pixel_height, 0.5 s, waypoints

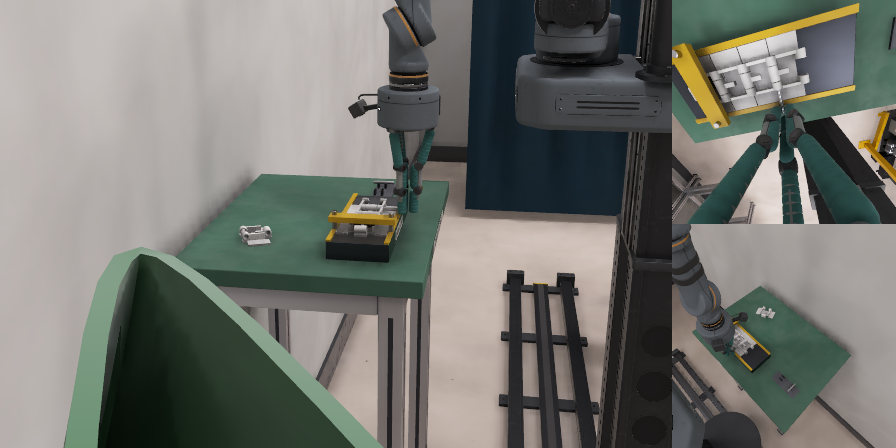R 114 441 1431, 0 100 0, -32 0 95, 8. Camera 490, 0 31 95, 100 1 0

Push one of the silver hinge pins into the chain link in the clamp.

R401204049500499500499
